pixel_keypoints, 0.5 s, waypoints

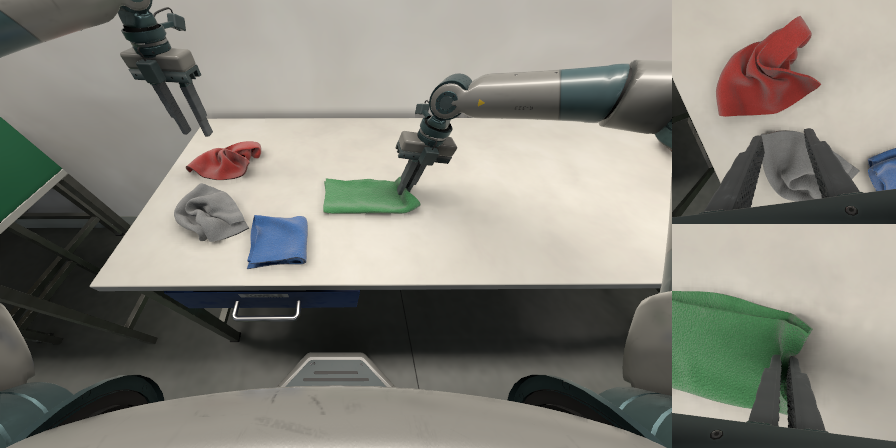R 199 -101 656, -14 61 78, 99 8 11, 8. L -361 -245 579, 0 61 79, 99 13 -11, 51. Base. Head 0 52. Camera 1288, 0 -61 -79

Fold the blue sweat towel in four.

R557368428549428443556427436 L333279500 B500500500
